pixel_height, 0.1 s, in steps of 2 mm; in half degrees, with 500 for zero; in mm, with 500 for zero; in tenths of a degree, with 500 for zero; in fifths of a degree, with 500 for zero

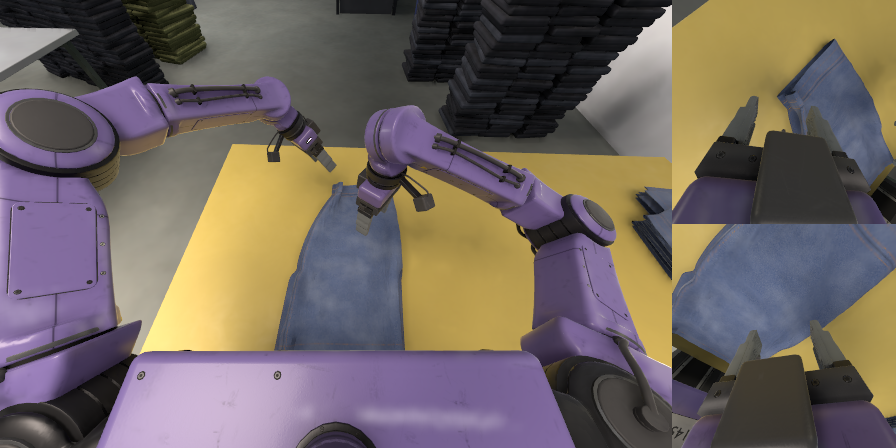R 83 426 285, -4 100 -4, 61 5 79, 71. L -38 450 498, 50 86 8, 56 -25 -79, 70. Base. Head 0 58. Camera 1343, 0 85 53, 100 0 0

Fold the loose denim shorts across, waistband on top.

R384204458499482503500 L327162446502519503500 B500500500
